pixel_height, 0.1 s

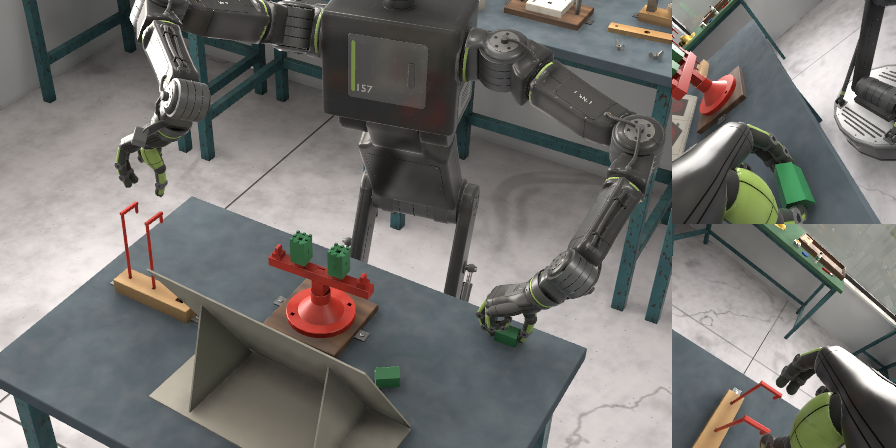R -353 1062 1495, -2 100 -4, -85 1 53, 50, tips 15 14 124, 24 79 125, 7 79 125, -10 41 66, -21 39 59. L 304 1303 1360, 0 100 1, 87 0 -50, 37, tips 15 -19 124, 24 -71 125, 7 -71 125, -10 -40 64, -21 -39 57. Base. Camera 1327, 0 61 79, 100 1 0

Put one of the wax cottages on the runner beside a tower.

R144183265500500500501t500500500i500501500m500501500l500500500 L505323043500498500485t501481496i499509498m500510497r500500497l501500498 B500500500
